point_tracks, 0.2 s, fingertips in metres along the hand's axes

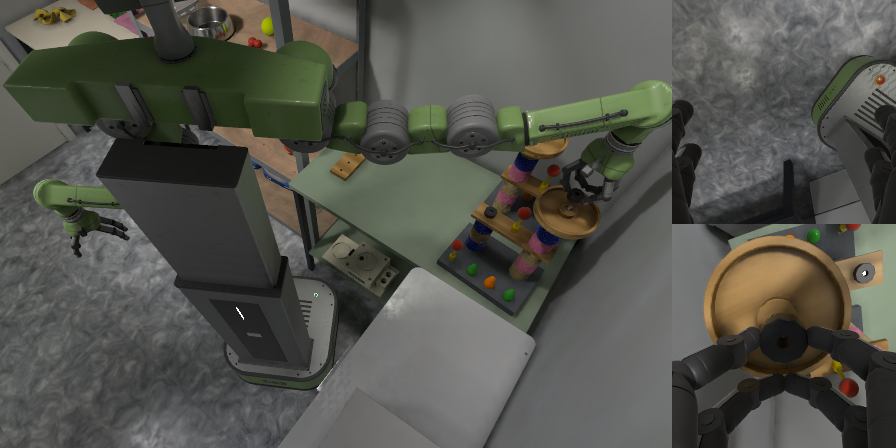R 570 -78 937, 2 54 84, -59 -68 44, 29, tips 19 -22 146, 18 23 146, -18 6 141, -18 -6 141. L -754 56 1301, 3 54 84, 91 -36 19, 126, tips 18 74 147, 18 -74 147, -18 -74 147, -18 74 147. Base. Camera 1942, -3 -54 -84
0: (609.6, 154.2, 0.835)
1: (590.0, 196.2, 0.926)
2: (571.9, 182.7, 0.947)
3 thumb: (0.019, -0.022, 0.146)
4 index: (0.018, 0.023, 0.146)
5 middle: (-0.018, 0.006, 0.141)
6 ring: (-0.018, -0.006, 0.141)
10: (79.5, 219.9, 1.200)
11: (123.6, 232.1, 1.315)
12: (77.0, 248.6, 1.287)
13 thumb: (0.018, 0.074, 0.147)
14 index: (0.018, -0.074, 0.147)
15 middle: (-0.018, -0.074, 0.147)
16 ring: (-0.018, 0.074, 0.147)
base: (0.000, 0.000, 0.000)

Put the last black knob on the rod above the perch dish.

0: (609.5, 158.9, 0.844)
1: (588.0, 198.1, 0.937)
2: (575.5, 188.8, 0.952)
3 thumb: (0.019, -0.006, 0.140)
4 index: (0.018, -0.001, 0.137)
5 middle: (-0.018, 0.000, 0.139)
6 ring: (-0.018, 0.001, 0.138)
10: (79.5, 219.8, 1.200)
11: (123.6, 232.1, 1.315)
12: (77.0, 248.6, 1.287)
